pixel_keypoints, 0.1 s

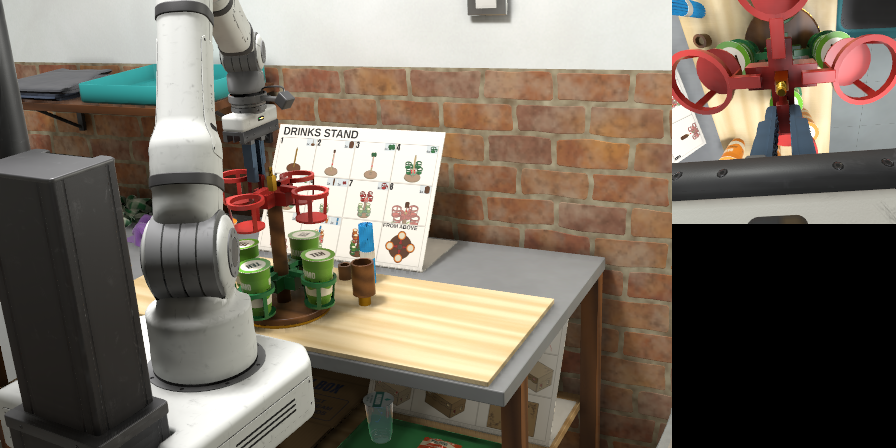R -148 -92 1660, 8 94 32, -50 32 -80, 11. Camera 714, -8 -94 -32

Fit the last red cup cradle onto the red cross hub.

R413333501424426500416431502
